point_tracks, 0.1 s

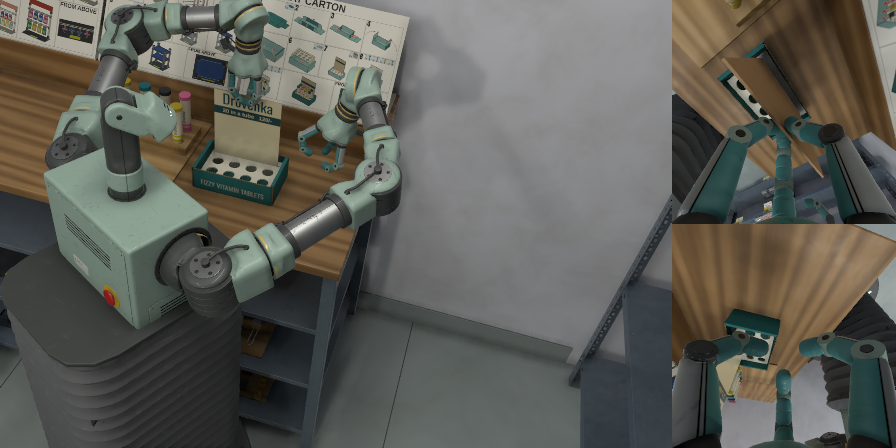R -42 -156 1703, -43 60 67, -47 49 -74, 37, tips 0 -27 132, 23 13 133, -23 13 133. L -221 -309 1776, -10 68 72, 31 -67 68, 0, tips 0 9 147, 5 -5 145, -6 -4 146. Base. Camera 1232, 11 -73 -68
0: (339.2, 122.6, 1.622)
1: (323.2, 152.5, 1.724)
2: (311.6, 162.7, 1.682)
3: (0.000, -0.027, 0.132)
4: (0.023, 0.013, 0.133)
5: (-0.023, 0.013, 0.133)
10: (247.0, 57.9, 1.690)
11: (248.0, 96.7, 1.783)
12: (244.8, 101.1, 1.769)
13: (0.000, 0.009, 0.147)
14: (0.005, -0.005, 0.145)
15: (-0.006, -0.004, 0.146)
base: (0.000, 0.000, 0.000)

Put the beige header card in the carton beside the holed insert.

0: (339.2, 122.7, 1.623)
1: (323.2, 152.6, 1.725)
2: (311.5, 162.8, 1.682)
3: (0.000, -0.027, 0.133)
5: (-0.024, 0.013, 0.133)
10: (247.4, 61.1, 1.701)
11: (248.4, 99.2, 1.795)
12: (244.2, 105.1, 1.776)
13: (0.002, -0.009, 0.137)
14: (-0.012, 0.007, 0.133)
15: (0.008, 0.010, 0.134)
